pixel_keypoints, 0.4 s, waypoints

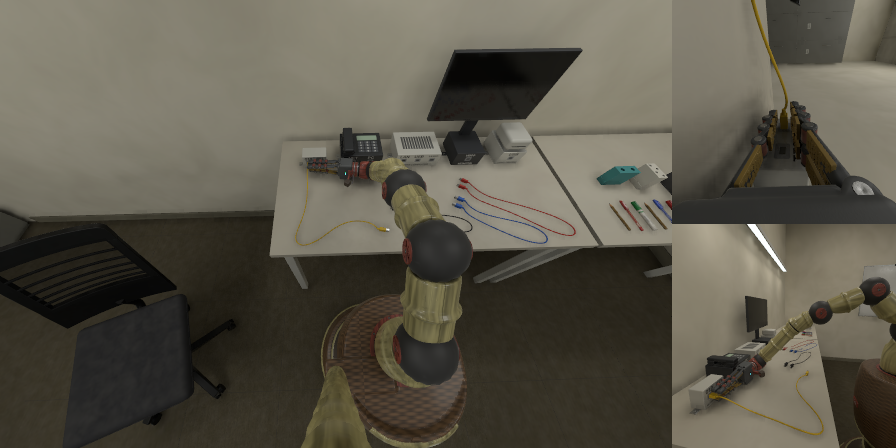R -104 -257 1012, -99 -9 10, -5 -46 -89, 21. Base. Camera 805, 0 -48 -88

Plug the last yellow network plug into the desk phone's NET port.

R506414483481416485479407484 B500500500
